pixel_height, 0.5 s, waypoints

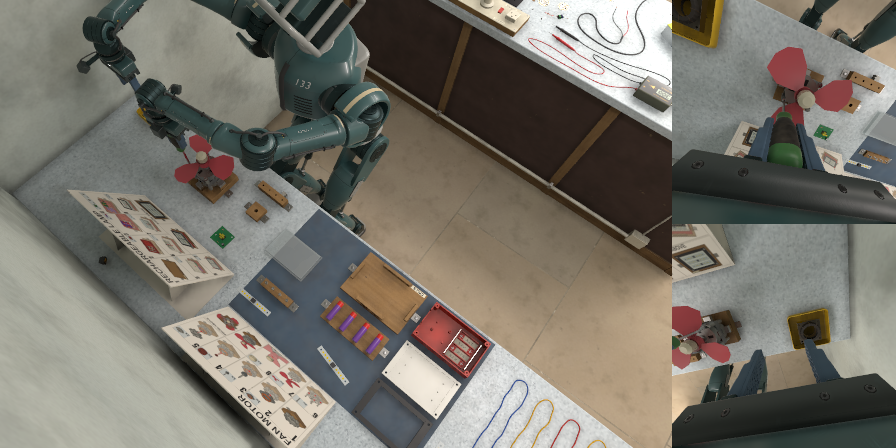R -603 1131 934, 0 100 -1, -76 1 65, 56. L -459 1173 769, 1 100 0, 85 -1 -53, 29. Base. Camera 1422, 0 92 40, 100 0 0

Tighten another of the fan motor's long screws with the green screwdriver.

R130085290 L177141246501587500472 B500500500
